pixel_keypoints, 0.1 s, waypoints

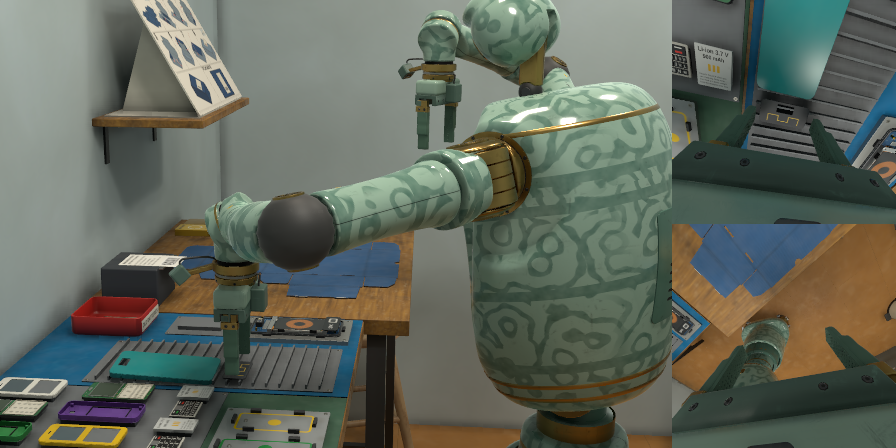R 202 -170 1859, -1 97 23, 52 -19 83, 110. L -150 202 1409, -1 97 23, 9 -23 97, 76. Base. Camera 548, 1 -97 -23

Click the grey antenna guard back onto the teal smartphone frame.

R601284500585379500612368500 L400583500409679500395713500 B500500500
